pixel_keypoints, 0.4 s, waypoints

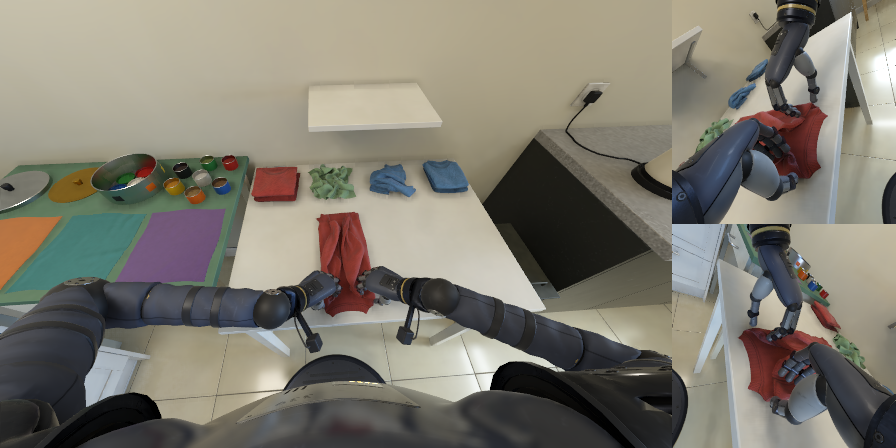R 96 203 636, -11 53 84, -80 -55 24, 31, tips 15 24 124, 21 70 125, 4 70 125, -13 71 122, -28 73 110. L -22 210 630, 10 52 85, -71 63 -30, 32, tips 15 -23 124, 21 -70 125, 4 -70 125, -13 -70 122, -28 -72 109. Base. Camera 661, 0 -60 -80

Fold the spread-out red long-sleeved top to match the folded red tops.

R544589523541618518523599521t500500500i500500500m500500500r500500500l500500500 L486596524484625519499602522t500500500i500500500m500500500r500500500l500500500 B500500500
